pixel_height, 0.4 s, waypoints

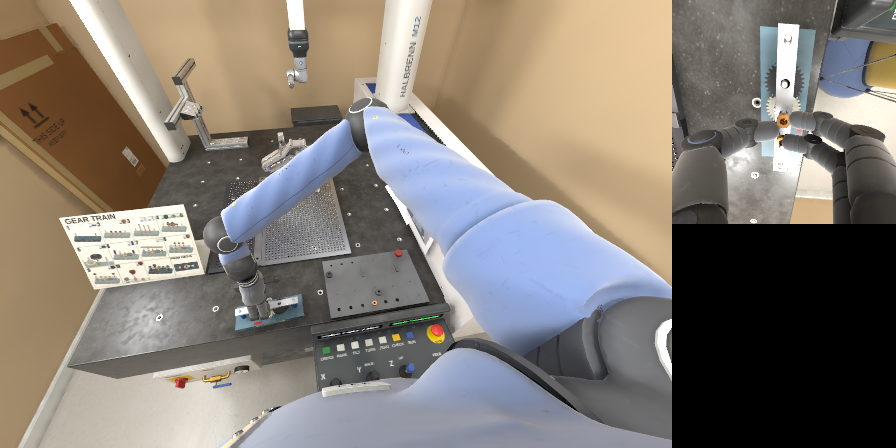R -250 788 326, 0 100 0, 21 0 -98, 6, tips 0 -17 159, 15 15 160, -15 9 159. Base. Camera 875, 0 75 66, 100 0 0

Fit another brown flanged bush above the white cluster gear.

R262304080500500500494t500504498i500496498m500500500 B500500500
